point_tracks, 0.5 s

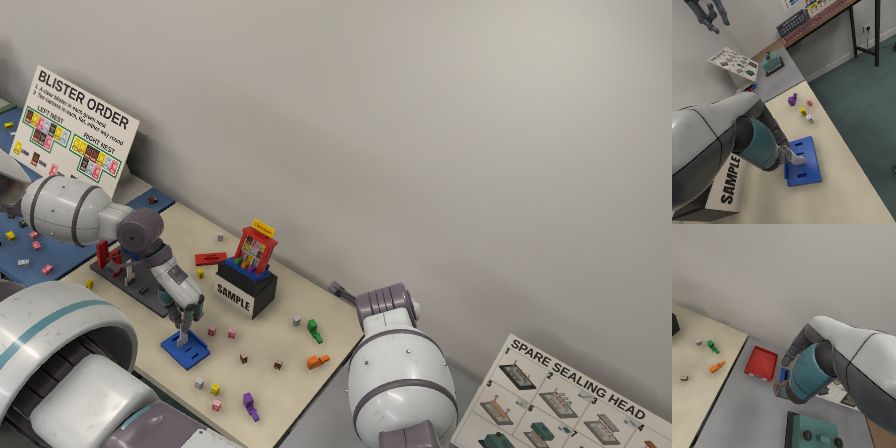R 92 233 1212, -21 69 69, 64 -43 64, 16, tips 21 32 153, 23 84 155, 8 54 93. L -361 237 1446, -9 79 61, -89 -33 30, 0, tips 21 -47 153, 25 -64 155, 9 -56 79. Base. Camera 1274, 17 -74 -66
0: (398.5, 303.8, 1.130)
1: (375.8, 345.4, 1.201)
2: (386.6, 335.2, 1.224)
3: (0.021, 0.032, 0.153)
4: (0.023, 0.084, 0.155)
5: (0.008, 0.054, 0.093)
10: (179.2, 286.5, 1.373)
11: (178.9, 321.7, 1.449)
12: (185.9, 324.9, 1.443)
13: (0.021, -0.047, 0.153)
14: (0.025, -0.064, 0.155)
15: (0.009, -0.056, 0.079)
base: (0.000, 0.000, 0.000)

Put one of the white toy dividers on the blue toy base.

0: (381.1, 300.2, 1.148)
1: (358.1, 340.6, 1.219)
2: (368.0, 330.1, 1.243)
3: (0.022, 0.032, 0.153)
4: (0.023, 0.083, 0.155)
5: (0.009, 0.054, 0.093)
10: (179.2, 286.5, 1.373)
11: (178.9, 321.7, 1.449)
12: (185.8, 324.9, 1.443)
13: (0.025, -0.064, 0.147)
14: (0.028, -0.048, 0.149)
15: (0.009, -0.055, 0.080)
